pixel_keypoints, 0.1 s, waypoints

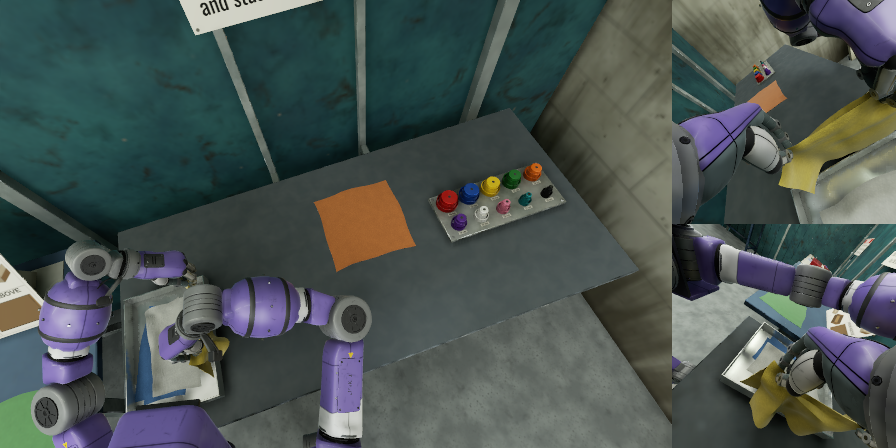R -318 287 806, 9 46 88, -95 30 -6, 0, tips 18 47 121, 23 60 125, 5 52 125, -10 43 55. L -370 143 881, 8 46 88, -95 30 -7, 0, tips 19 -45 121, 23 -59 124, 3 -46 123, -10 -43 56. Base. Camera 989, -8 -46 -88

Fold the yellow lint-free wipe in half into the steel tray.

R332674501363686501355690501t499513494i499491497m500491495r500498501 L326557503346586502354583502t499487494i499506498m502506496r500501500 B500500500
